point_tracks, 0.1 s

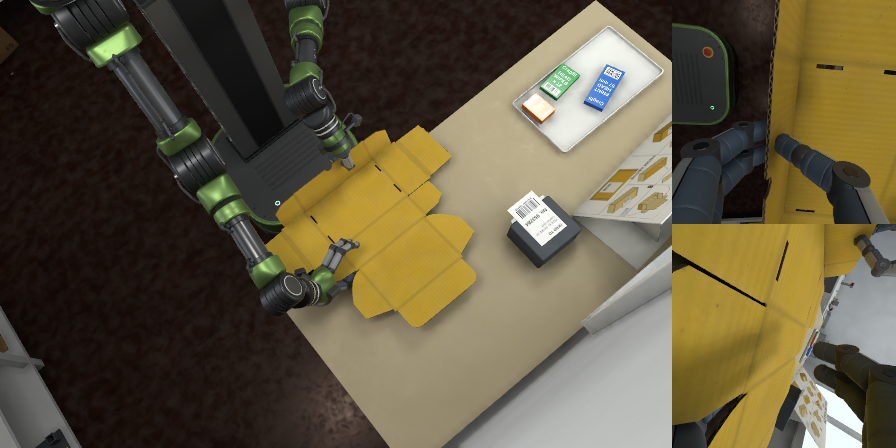R 42 77 1524, 64 -58 51, -21 -77 -61, 52, tips 0 -35 146, 12 34 146, -12 34 147. L 20 -154 1596, 21 38 90, 59 69 -42, 0, tips 0 0 142, 12 -15 146, -12 -15 146. Base. Camera 2334, -14 -31 -94
0: (320.0, 286.4, 1.463)
1: (355.5, 266.0, 1.546)
2: (349.7, 243.9, 1.502)
3: (0.000, -0.035, 0.146)
4: (0.012, 0.034, 0.146)
5: (-0.012, 0.034, 0.147)
10: (332.8, 138.2, 1.488)
11: (345.1, 164.5, 1.592)
12: (340.4, 159.4, 1.600)
13: (0.000, 0.000, 0.142)
14: (0.012, -0.015, 0.146)
15: (-0.012, -0.015, 0.146)
base: (0.000, 0.000, 0.000)

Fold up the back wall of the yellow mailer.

0: (320.0, 286.4, 1.463)
1: (355.5, 266.1, 1.546)
2: (349.7, 243.9, 1.502)
3: (0.000, -0.035, 0.145)
4: (0.012, 0.034, 0.147)
5: (-0.012, 0.034, 0.146)
10: (332.8, 138.2, 1.488)
11: (345.1, 164.5, 1.592)
12: (340.4, 159.4, 1.601)
13: (0.000, 0.002, 0.142)
14: (0.012, -0.017, 0.146)
15: (-0.012, -0.016, 0.146)
